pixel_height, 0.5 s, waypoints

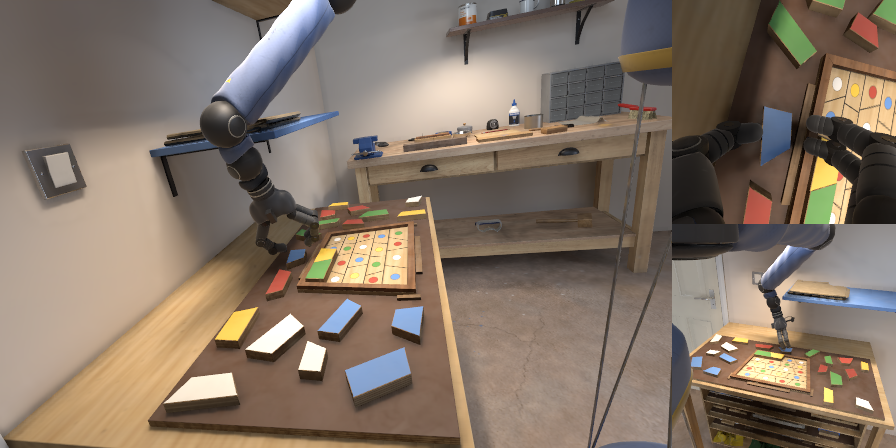R -159 334 854, 22 92 34, 97 -22 -2, 50, tips 0 -37 161, 15 35 162, -15 36 162. Base. Camera 388, -5 32 94, 99 16 0

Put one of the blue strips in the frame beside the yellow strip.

R297253027501500500501t500500500i500500500m500500500 B500500500
